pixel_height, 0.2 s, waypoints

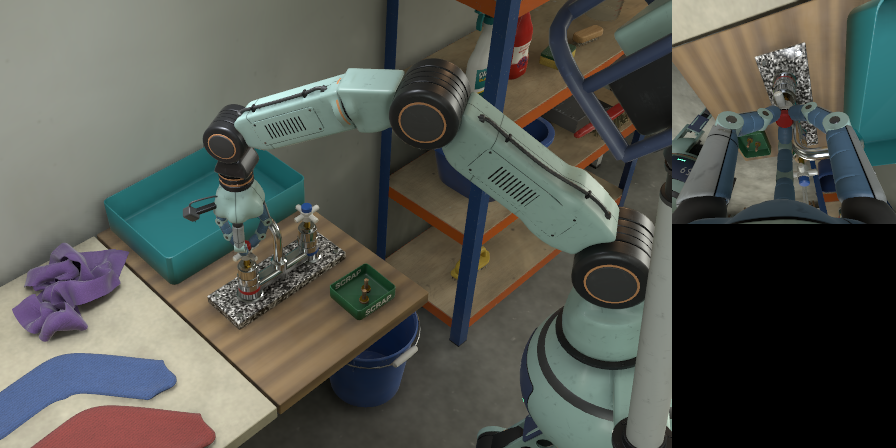R -171 1071 1106, 1 100 0, 2 0 100, 13, tips 0 -13 145, 12 7 145, -13 9 145. Base. Camera 1226, 0 68 74, 100 0 0

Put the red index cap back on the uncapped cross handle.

R244243158500500500531t500536471i457475453m542474454 B500500500
